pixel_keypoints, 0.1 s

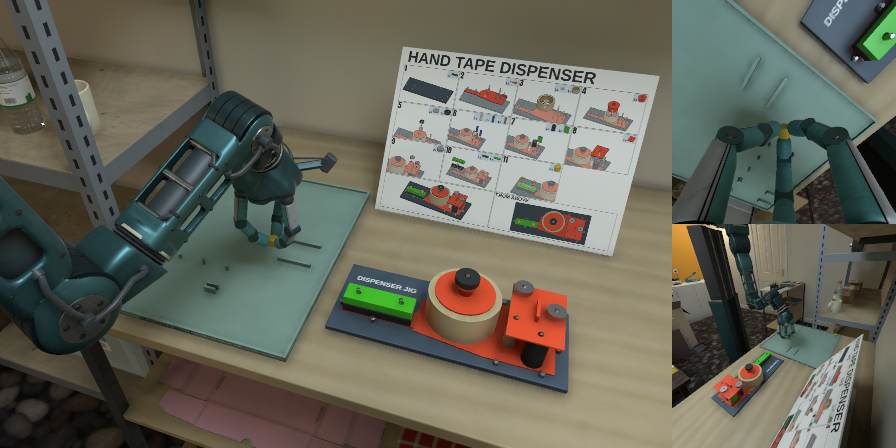R -98 19 816, 0 77 64, -24 62 -75, 10, tips 0 -13 151, 12 7 152, -12 7 151. Base. Camera 614, -1 -78 -63

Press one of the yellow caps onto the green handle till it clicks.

R469440466474530464469543473t500512493i484490490m516490490 B500500500
